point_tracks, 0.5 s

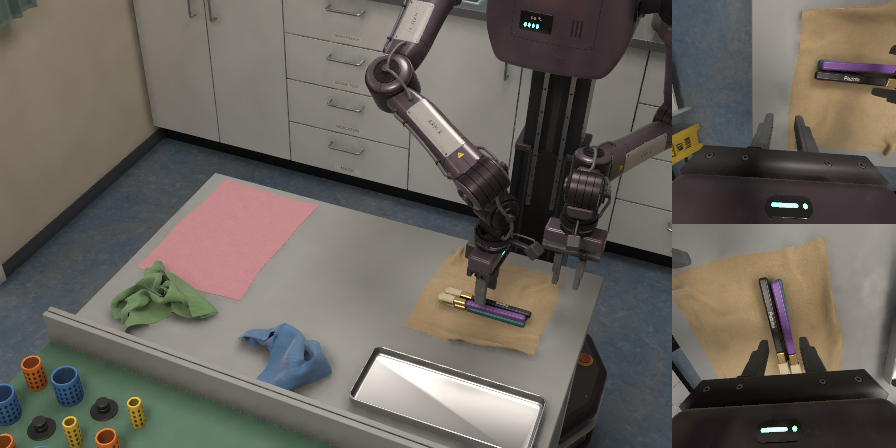R 295 132 1716, 2 78 62, -51 54 -67, 44. L 453 109 1716, -2 83 56, -91 -25 34, 30. Base. Camera 2069, -1 -78 -62
0: (490.5, 242.9, 1.642)
1: (491.2, 280.5, 1.737)
2: (478.3, 299.6, 1.695)
10: (575.8, 228.2, 1.649)
11: (552.6, 275.2, 1.725)
12: (577.8, 282.0, 1.708)
base: (0.000, 0.000, 0.000)

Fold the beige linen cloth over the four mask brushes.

0: (465.9, 243.3, 1.631)
1: (471.5, 284.0, 1.720)
2: (450.7, 297.0, 1.692)
10: (567.8, 239.9, 1.623)
11: (545.0, 286.5, 1.700)
12: (570.5, 293.5, 1.683)
